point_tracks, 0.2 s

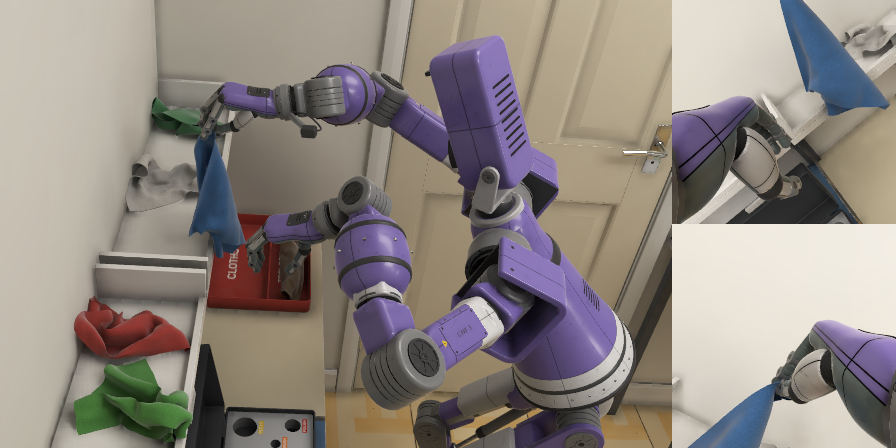R -231 -164 1427, -71 57 41, -70 -56 -43, 0, tips 13 44 124, 21 49 125, 2 49 126, -13 46 122. L -108 69 1399, -30 75 59, 94 32 6, 38, tips 15 -20 124, 21 -73 125, 4 -73 125, -13 -73 122. Base. Camera 1305, 9 -80 -59
0: (251.3, 89.5, 1.378)
1: (211.0, 135.5, 1.431)
2: (202.5, 128.6, 1.422)
3: (0.013, 0.044, 0.124)
4: (0.021, 0.049, 0.125)
5: (0.002, 0.049, 0.126)
6: (-0.013, 0.046, 0.122)
10: (292.1, 210.4, 1.328)
11: (289.8, 267.0, 1.401)
12: (258.6, 256.5, 1.397)
13: (0.015, -0.020, 0.124)
14: (0.021, -0.073, 0.125)
15: (0.004, -0.073, 0.125)
16: (-0.013, -0.073, 0.122)
base: (0.000, 0.000, 0.000)

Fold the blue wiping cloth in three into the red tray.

0: (252.1, 86.6, 1.374)
1: (211.7, 132.7, 1.427)
2: (203.1, 125.9, 1.418)
3: (0.020, 0.077, 0.106)
4: (0.019, 0.028, 0.115)
5: (0.006, 0.037, 0.120)
15: (0.004, -0.073, 0.126)
